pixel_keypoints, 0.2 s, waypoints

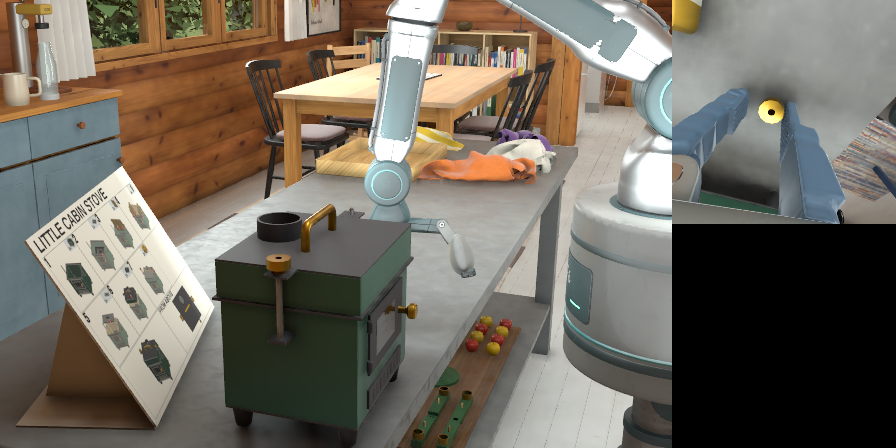R 86 164 1442, 0 96 29, 98 6 -20, 44. Base. Camera 590, 0 -96 -29

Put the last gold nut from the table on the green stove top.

R549545500529640501566646500 B500500500
